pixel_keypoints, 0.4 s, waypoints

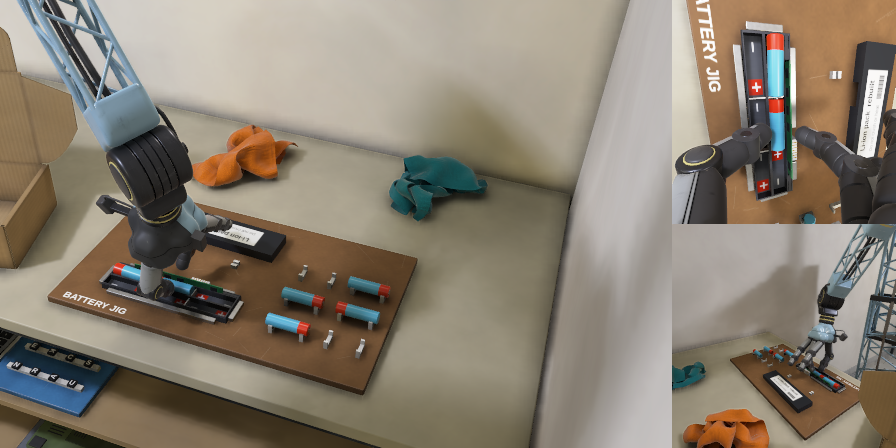R -254 75 1172, -7 54 84, 40 -76 52, 26, tips 0 -26 175, 30 112 167, 0 23 178, -30 113 166. Camera 839, 4 -79 -61

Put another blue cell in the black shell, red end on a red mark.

R348487478348570479364532481t500499500i500512491m500501500r500510492
